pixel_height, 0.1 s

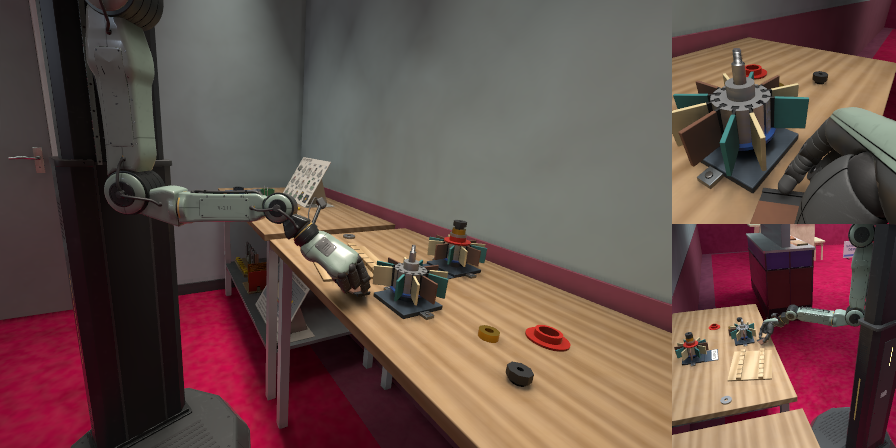R 68 336 738, 41 84 36, 66 0 -75, 24, tips 20 25 148, 20 83 149, 8 54 76, -14 52 68. Base. Camera 372, 1 24 97, 100 -6 0

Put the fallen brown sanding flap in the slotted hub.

R351278042490497510485t500506499i500495499m500499501r500500500 B500500500
